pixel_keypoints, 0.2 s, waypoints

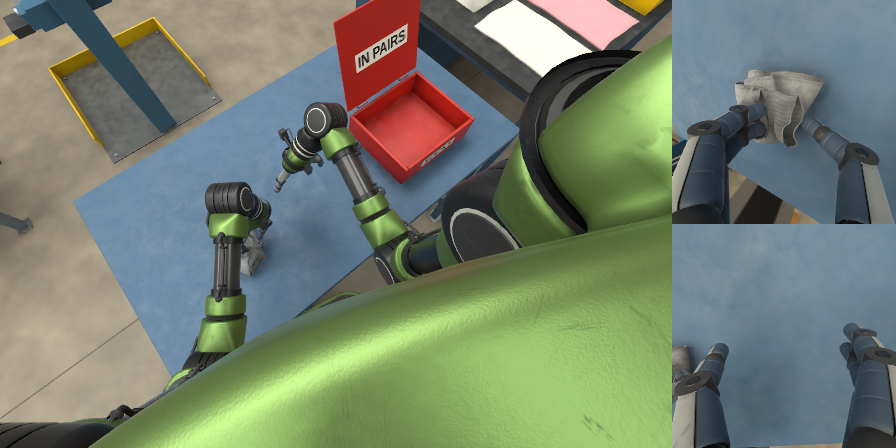R -107 -142 854, -14 18 97, 77 -59 22, 126, tips 0 -72 146, 12 72 147, -12 71 147. L -235 46 837, -27 58 77, 63 -49 60, 39, tips 0 29 146, 12 -27 146, -12 -28 146. Base. Camera 852, 0 -35 -94

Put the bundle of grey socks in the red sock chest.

R462399500442445501481404499t500499500i500502500m500503500 L418474470428500480414516494t500499500i500501500m500501500 B500500500
